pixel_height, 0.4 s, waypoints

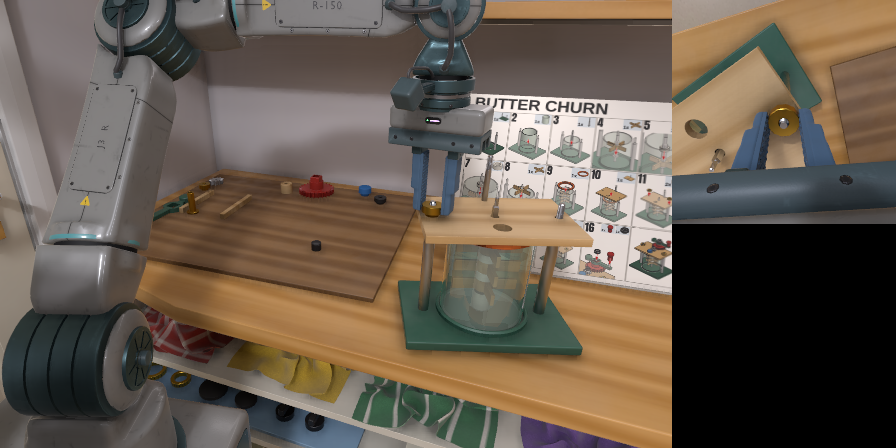R 124 212 532, 1 100 0, -85 1 52, 26. Base. Camera 390, 0 42 91, 100 0 0

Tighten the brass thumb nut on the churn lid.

R431201177499430501507 B500500501
